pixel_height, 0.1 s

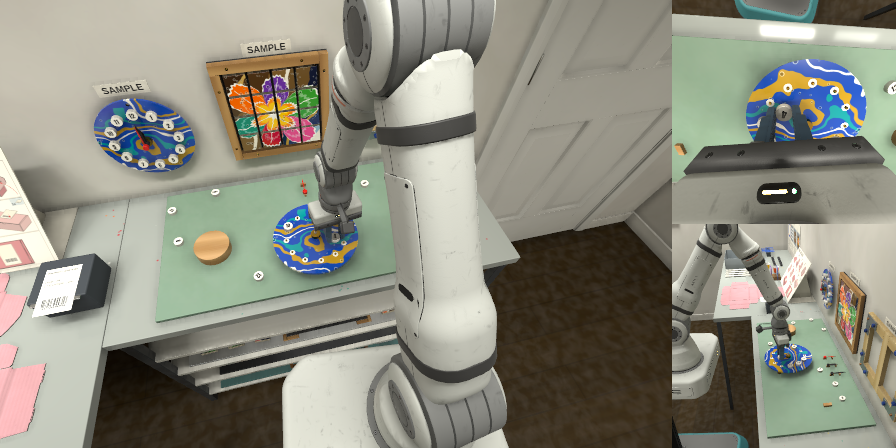R -3 660 459, -1 100 0, -93 -1 -36, 23. Base. Head -7 53. Camera 748, 0 80 60, 100 0 0

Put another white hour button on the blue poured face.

R342236074500495499478 E500500
